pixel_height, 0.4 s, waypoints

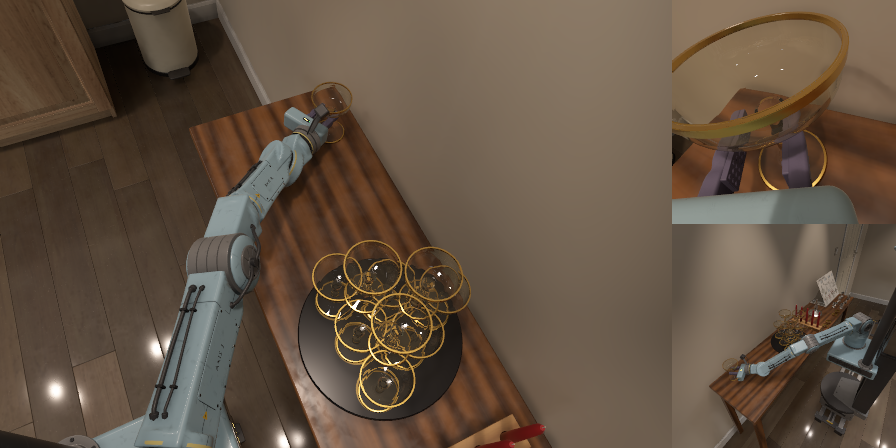R 45 915 784, 58 11 81, 81 1 -58, 28. Camera 980, 5 88 48, 100 -6 0

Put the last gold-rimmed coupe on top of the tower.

R331115066500500500472
